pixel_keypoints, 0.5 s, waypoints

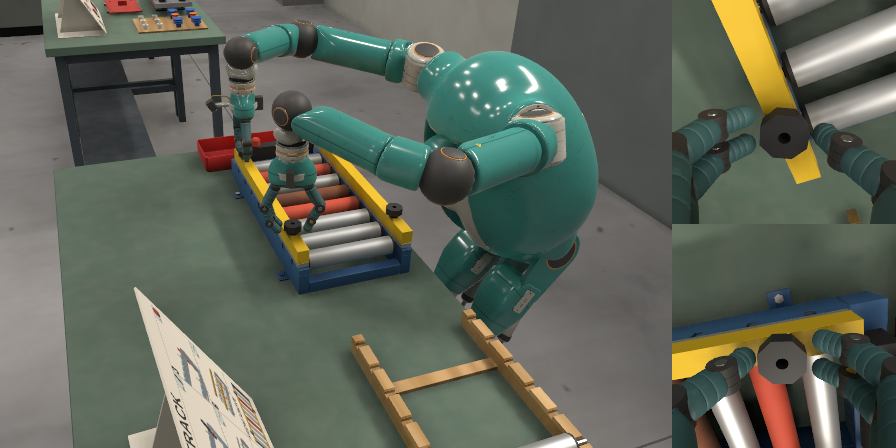R -216 -176 1598, -3 86 52, -23 -51 83, 40, tips 0 -29 145, 12 28 146, -12 28 146. L -85 0 1311, -3 86 51, 100 5 -2, 41, tips 0 30 145, 12 -29 147, -12 -28 146. Base. Camera 796, 3 -86 -51

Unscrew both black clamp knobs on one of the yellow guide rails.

R407317500410394505408383496t500511500i500489500m500489500 L456416500466500500446498500t500488500i500512500m500511500 B500500500
